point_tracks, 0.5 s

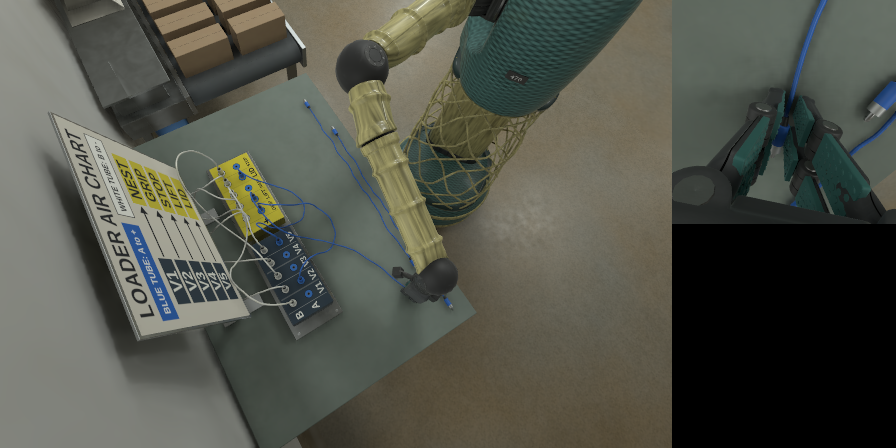R 217 192 972, -3 34 94, 65 -71 28, 12. Base. Camera 1809, 4 -34 -94
0: (422.7, 283.1, 0.859)
1: (407.8, 294.6, 0.967)
2: (414.3, 286.1, 0.976)
base: (0.000, 0.000, 0.000)

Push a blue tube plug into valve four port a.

0: (431.2, 277.8, 0.807)
1: (411.3, 289.3, 0.915)
2: (415.2, 283.4, 0.922)
